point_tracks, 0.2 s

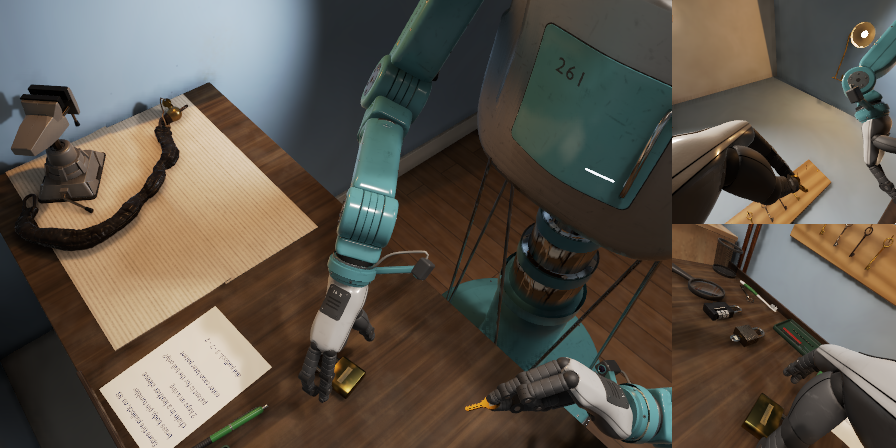R 13 198 813, 14 71 69, -63 60 -50, 96, tips 15 -10 124, 21 104 125, 4 104 126. L 188 202 649, -94 27 19, 33 68 65, 0, tips 15 -43 124, 16 -53 125, 6 -45 63. Camera 808, 0 -64 -77
0: (332.7, 310.8, 0.730)
1: (368.5, 333.2, 0.842)
2: (318.4, 391.8, 0.784)
3: (0.015, -0.010, 0.124)
4: (0.021, 0.104, 0.125)
5: (0.004, 0.104, 0.126)
10: (607.9, 376.9, 0.626)
11: (500.4, 404.2, 0.656)
12: (498.0, 395.8, 0.643)
13: (0.015, -0.043, 0.124)
14: (0.016, -0.053, 0.125)
15: (0.006, -0.045, 0.063)

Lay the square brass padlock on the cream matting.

0: (332.7, 311.8, 0.732)
1: (368.2, 334.2, 0.844)
2: (318.7, 392.4, 0.786)
3: (0.015, -0.005, 0.124)
4: (0.021, 0.101, 0.125)
5: (0.004, 0.102, 0.126)
10: (607.9, 377.0, 0.626)
11: (500.4, 404.3, 0.656)
12: (498.0, 395.9, 0.643)
13: (0.021, -0.066, 0.114)
14: (0.021, -0.030, 0.114)
